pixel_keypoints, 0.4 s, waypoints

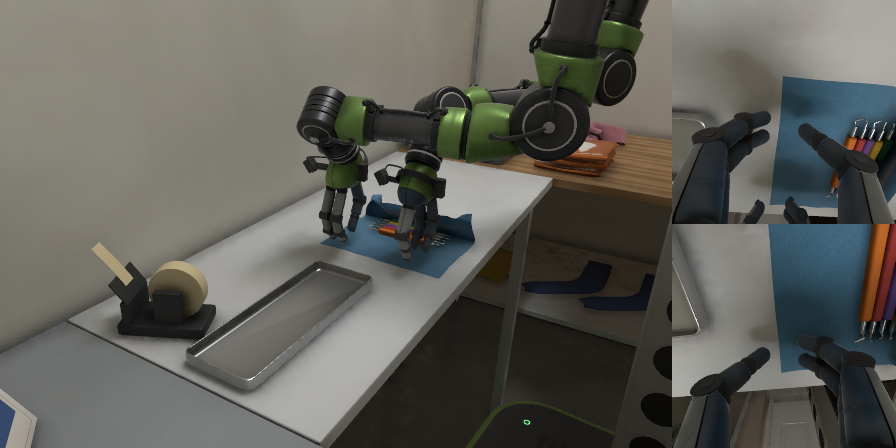R 136 40 991, -1 92 39, 55 -32 77, 30, tips 0 -24 145, 12 23 147, -12 23 146. L 17 8 1063, -1 92 40, 54 -33 77, 30, tips 0 24 145, 12 -23 146, -12 -23 146. Base. Camera 470, 1 -92 -39

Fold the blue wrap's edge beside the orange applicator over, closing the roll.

R580455509568560507582543511t500500500i500500500m500500500 L510431510517514511501529508t500501500i500500500m500500500 B500500500
